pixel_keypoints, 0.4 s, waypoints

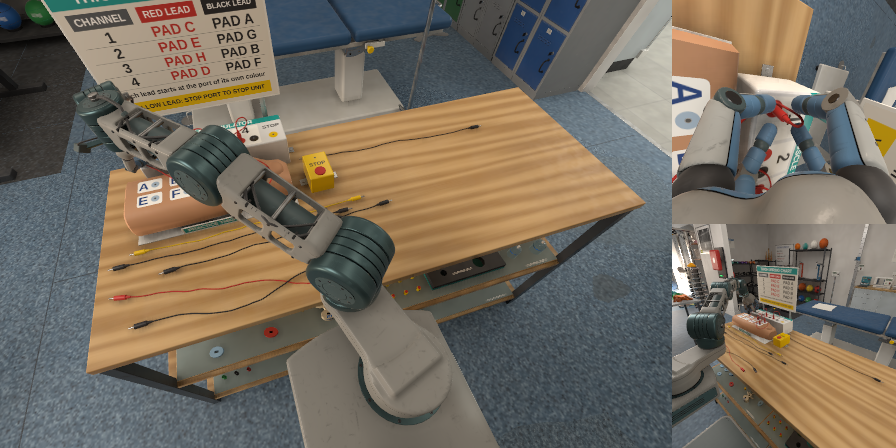R -503 -191 827, -29 11 95, 28 -94 19, 34, tips 0 -27 158, 26 0 157, 0 26 158, -26 0 158. Base. Head -18 56. Camera 1526, 0 -56 -83

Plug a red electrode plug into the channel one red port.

R294367497306408496314376498t500496501i500500500m500499499r501500500 B500500500 E501500
